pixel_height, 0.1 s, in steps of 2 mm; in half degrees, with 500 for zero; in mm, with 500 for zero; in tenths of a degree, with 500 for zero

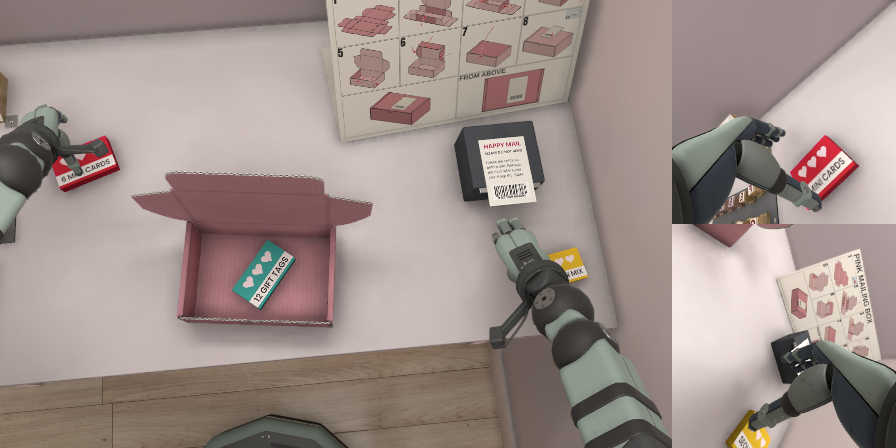R 276 887 185, 26 96 10, -38 1 92, 77, tips 12 -6 104, 18 82 106, 3 85 105, -11 85 102. L -424 892 375, 0 100 0, 41 0 -91, 81, tips 13 10 103, 18 -86 105, 3 -88 105, -11 -89 102. Base. Camera 1785, 1 97 26, 100 -1 0

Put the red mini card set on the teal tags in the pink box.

R543257448503509496499t500500500i500503499m500500500r500500500 L066143447500500500499t500500500i500498499m500500500r500500500 B500500500
